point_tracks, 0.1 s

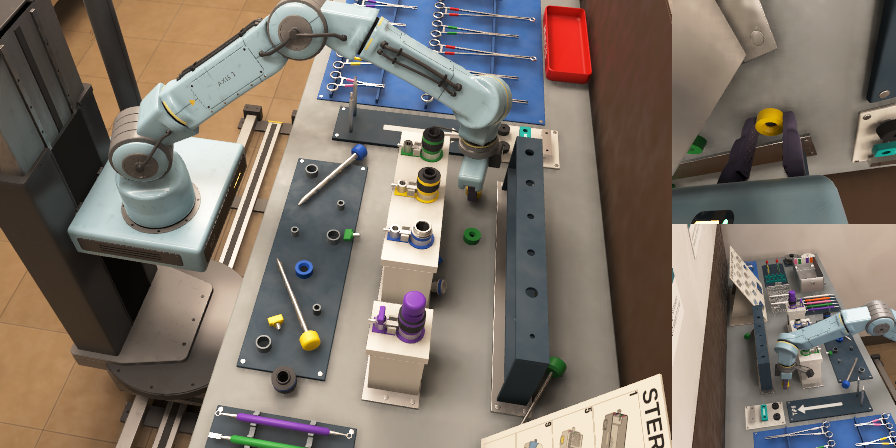R 265 -79 1238, 11 65 75, 31 -74 60, 28. Base. Camera 917, 0 -63 -77
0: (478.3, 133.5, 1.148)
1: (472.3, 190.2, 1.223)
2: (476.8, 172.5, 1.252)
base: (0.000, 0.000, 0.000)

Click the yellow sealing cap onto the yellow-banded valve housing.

0: (478.4, 130.3, 1.143)
1: (473.7, 182.4, 1.226)
2: (475.6, 175.1, 1.238)
